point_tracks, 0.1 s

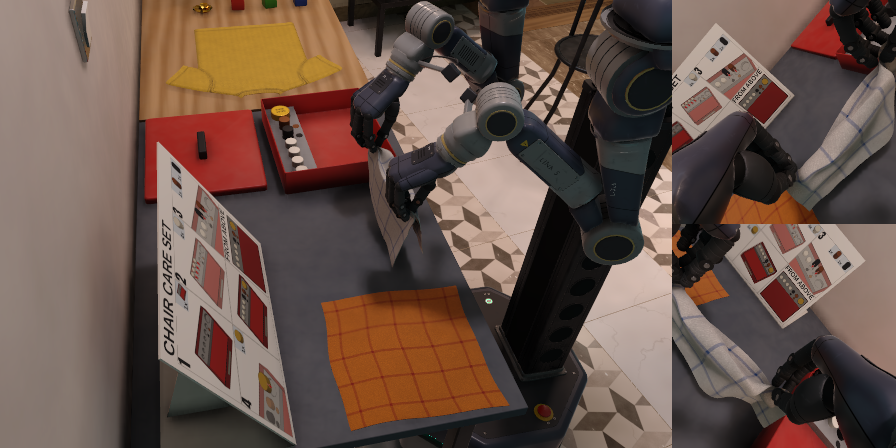R 75 -156 1187, -3 73 68, -84 36 -41, 0, tips 17 41 122, 23 56 126, 4 56 125, -12 50 122, -27 51 109. L 120 -32 1056, -3 73 68, 100 8 -3, 0, tips 13 -36 123, 20 -43 123, 3 -46 125, -13 -47 122, -28 -49 109. Base. Camera 1633, 3 -73 -69
0: (378.7, 87.3, 1.105)
1: (378.2, 140.4, 1.191)
2: (369.8, 143.6, 1.183)
3: (0.017, 0.041, 0.122)
4: (0.023, 0.056, 0.126)
5: (0.004, 0.056, 0.125)
6: (-0.012, 0.050, 0.122)
7: (-0.027, 0.051, 0.109)
10: (413.5, 147.4, 0.974)
11: (410.8, 204.7, 1.056)
12: (399.2, 203.8, 1.057)
13: (0.013, -0.036, 0.123)
14: (0.020, -0.043, 0.123)
15: (0.003, -0.046, 0.125)
16: (-0.013, -0.047, 0.122)
17: (-0.028, -0.049, 0.109)
base: (0.000, 0.000, 0.000)

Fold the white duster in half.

0: (380.4, 102.3, 1.127)
1: (379.9, 153.3, 1.214)
2: (371.7, 156.5, 1.205)
3: (0.018, 0.061, 0.114)
4: (0.020, 0.041, 0.120)
5: (0.004, 0.049, 0.122)
10: (414.3, 163.0, 0.998)
11: (411.9, 217.9, 1.080)
12: (400.5, 217.0, 1.080)
13: (0.017, -0.057, 0.115)
14: (0.019, -0.034, 0.118)
15: (0.005, -0.040, 0.122)
17: (-0.028, -0.050, 0.109)
